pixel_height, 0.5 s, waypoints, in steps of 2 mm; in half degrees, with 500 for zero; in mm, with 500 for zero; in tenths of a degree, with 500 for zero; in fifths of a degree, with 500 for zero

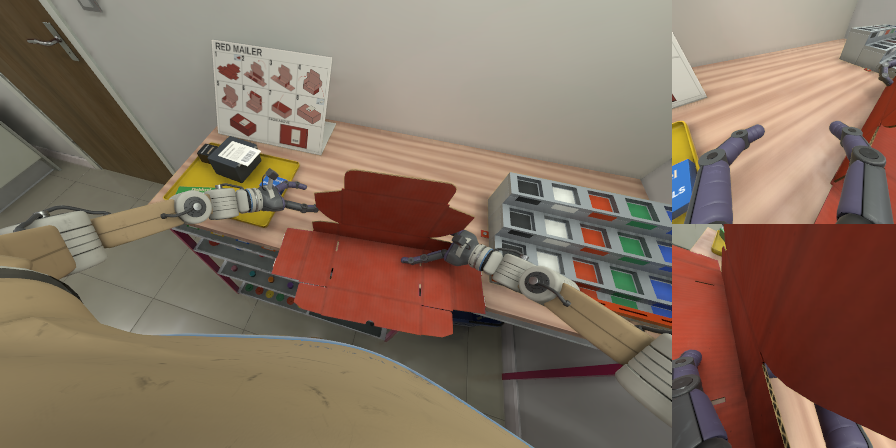R 235 602 368, -65 34 68, 56 -39 73, 59, tips 0 -96 132, 0 -21 116. L -81 570 469, 78 41 47, 56 -10 -83, 76, tips 0 62 147, 0 -31 146. Base. Head 17 57. Camera 1530, 0 84 54, 100 0 0

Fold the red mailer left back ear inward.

R419233456508501492485t500501501i500496496 L313220468506515512481t500477499i500498500 B500500500
